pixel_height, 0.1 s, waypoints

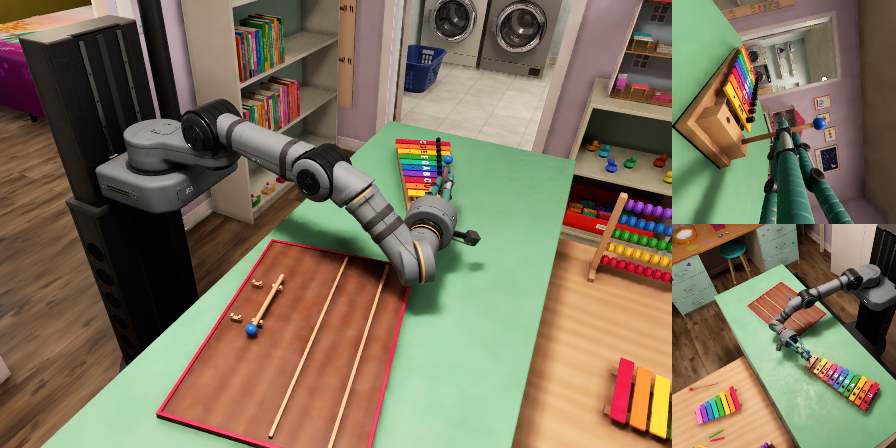R 259 553 942, 36 -2 93, -47 -87 17, 14. Base. Camera 665, 1 58 81, 100 -2 0

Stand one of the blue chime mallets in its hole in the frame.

R445182111500500500510 B500500500
